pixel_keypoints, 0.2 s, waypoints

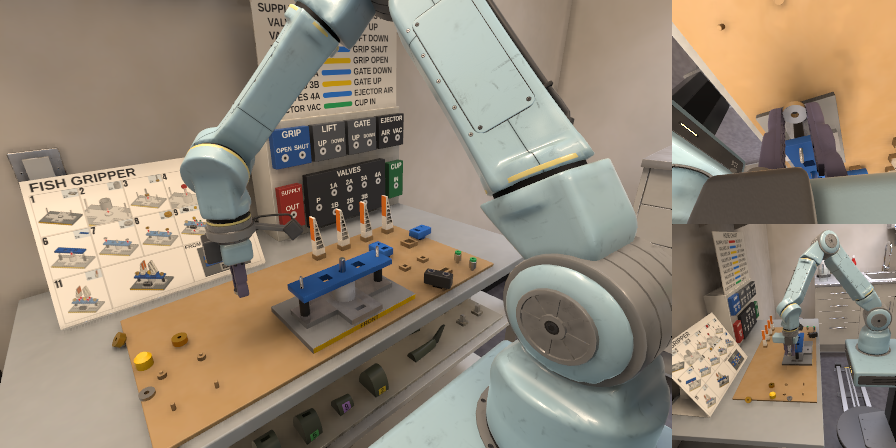R -148 99 551, 6 93 37, -46 -30 83, 20. Base. Camera 410, -6 -93 -37

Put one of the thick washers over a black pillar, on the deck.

R432469538446580538439566530 B500500500
